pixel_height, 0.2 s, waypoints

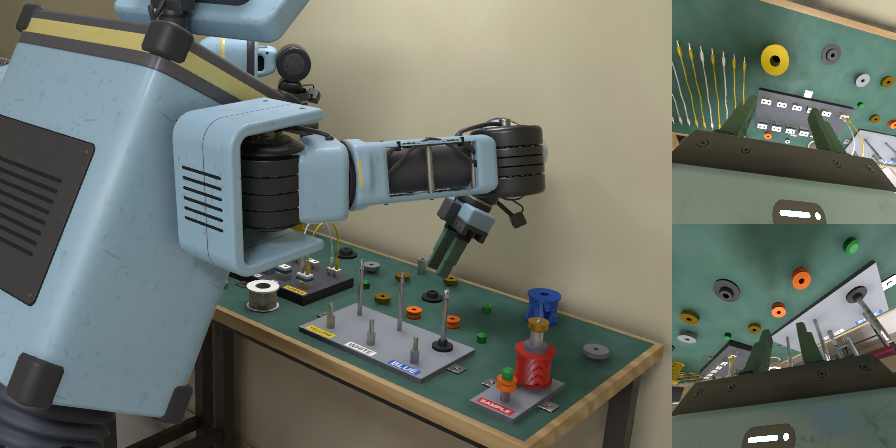R 197 507 1376, -42 90 -10, 24 0 -97, 35. L -81 414 1696, -1 100 0, 73 1 -68, 72. Base. Camera 605, 1 30 95, 100 -3 0

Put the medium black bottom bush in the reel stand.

R435265077500506499500 L293169171501500500500 B500500500
